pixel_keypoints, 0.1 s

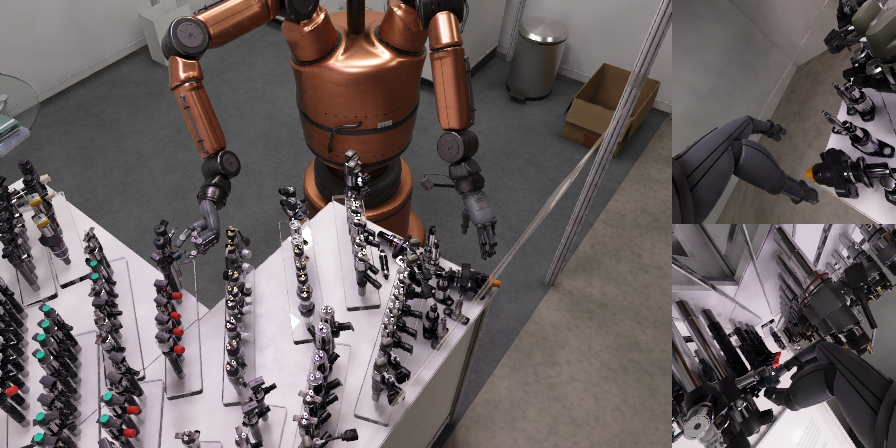R -330 54 1227, -71 59 -39, 70 66 -27, 10, tips 13 23 105, 13 55 105, 5 37 62, -8 34 55. L 308 40 1241, 10 77 63, -37 -56 74, 78, tips 12 6 104, 20 -85 105, 6 -84 105, -8 -34 55. Camera 1884, -3 -66 -75

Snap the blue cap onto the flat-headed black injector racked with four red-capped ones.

R392473489340507500357534489t500478499i500522500m500500500r500500500 L640460500624506502651546498t500500500i499500500m500500500r500500500
